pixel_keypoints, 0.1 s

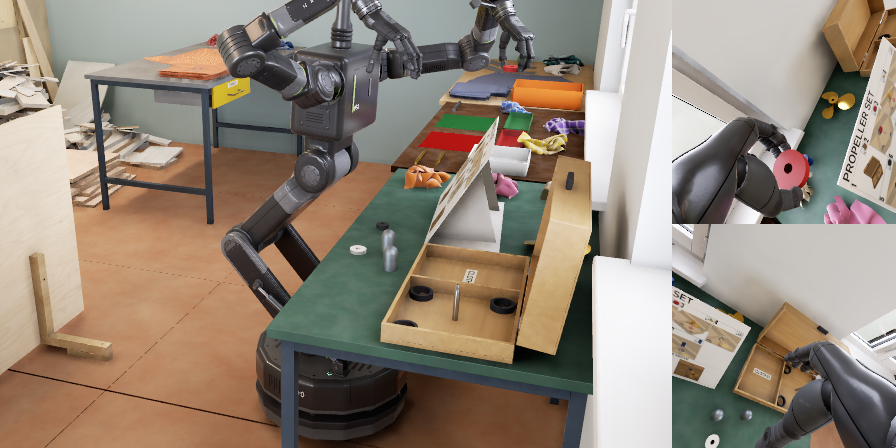R 134 -360 1769, -2 93 36, 91 17 -39, 96, tips 15 -12 123, 21 106 124, 4 106 125, -13 107 122, -28 104 102. L 505 -452 2158, -3 93 36, -62 -30 73, 45, tips 15 -16 124, 24 -77 125, 6 -76 125, -10 -43 56, -22 -42 50. Base. Camera 1556, 2 -93 -36

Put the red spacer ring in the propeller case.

R559191501534267501580273501 L679199501668262498681265503t501486498i499508499m500507498r500500500l500500500 B498486509
